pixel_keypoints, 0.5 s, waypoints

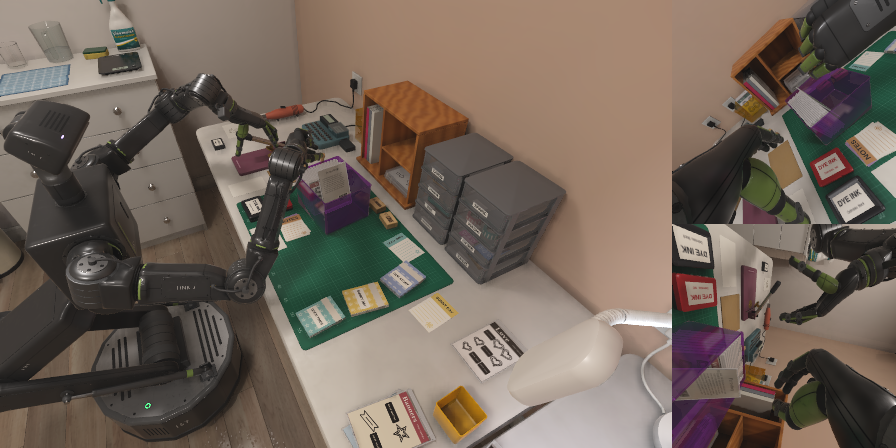R -56 -201 1021, 66 -8 75, -63 -61 49, 13, tips 15 33 124, 24 61 126, 6 61 125, -10 40 66, -21 39 60. L -240 -231 1103, 1 73 69, -90 31 -32, 96, tips 15 12 123, 21 -106 124, 4 -106 125, -13 -107 122, -28 -104 102. Camera 802, -1 -72 -69

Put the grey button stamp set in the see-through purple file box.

R442380471478389476473382472t500500500i500501500m500501500r500500500l500500500 L414330500402393500439379500
